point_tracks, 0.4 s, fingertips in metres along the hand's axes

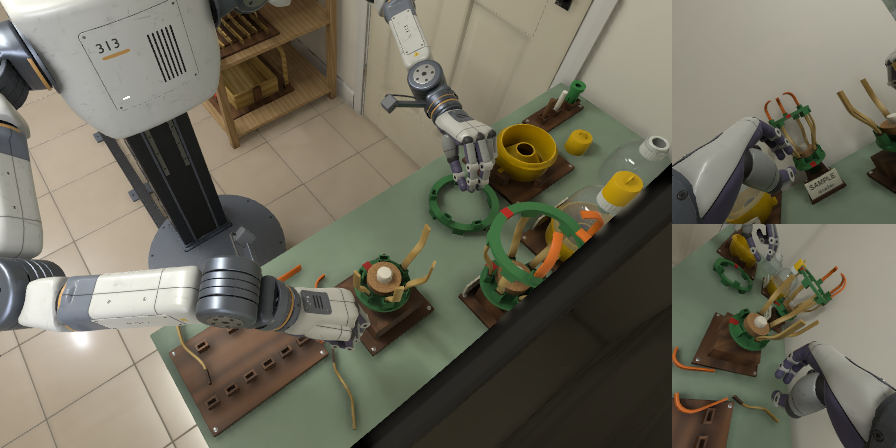R 1 165 699, 14 63 76, 97 -26 3, 17, tips 15 31 124, 24 63 125, 6 63 125, -10 40 66, -22 39 59. L 239 -73 826, 19 97 15, -34 -8 94, 16, tips 15 -31 124, 24 -63 126, 6 -62 125, -10 -40 66, -21 -39 60. Base. Camera 812, 0 -53 -85
0: (322.7, 290.5, 0.608)
1: (323.9, 334.6, 0.699)
2: (347.1, 328.2, 0.700)
3 thumb: (0.015, 0.031, 0.124)
4 index: (0.024, 0.063, 0.125)
5 middle: (0.006, 0.063, 0.125)
6 ring: (-0.010, 0.040, 0.066)
7 little: (-0.022, 0.039, 0.059)
10: (458.2, 115.5, 0.808)
11: (461.9, 182.7, 0.843)
12: (474.4, 182.6, 0.808)
13 thumb: (0.015, -0.031, 0.124)
14 index: (0.024, -0.063, 0.126)
15 middle: (0.006, -0.062, 0.125)
16 ring: (-0.010, -0.040, 0.066)
17 little: (-0.021, -0.039, 0.060)
base: (0.000, 0.000, 0.000)

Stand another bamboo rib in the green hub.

0: (328.0, 329.4, 0.664)
1: (321.4, 355.4, 0.764)
2: (343.2, 352.0, 0.766)
3 thumb: (0.015, 0.030, 0.124)
4 index: (0.024, 0.062, 0.125)
6 ring: (-0.010, 0.041, 0.065)
7 little: (-0.021, 0.039, 0.059)
10: (458.4, 115.7, 0.807)
11: (462.1, 182.9, 0.842)
12: (474.6, 182.8, 0.808)
17 little: (-0.022, -0.039, 0.059)
